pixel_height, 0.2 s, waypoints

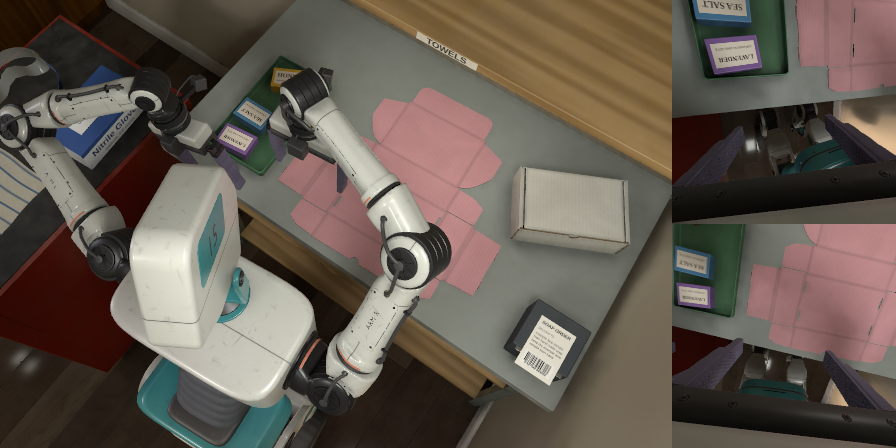R -49 1002 513, 0 100 0, 87 0 -49, 128. L -260 1093 551, 26 95 -16, 83 -31 -47, 128. Base. Camera 1204, 0 93 37, 100 0 0

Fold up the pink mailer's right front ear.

R310168202500500500500 L213172112500500500500 B500500476
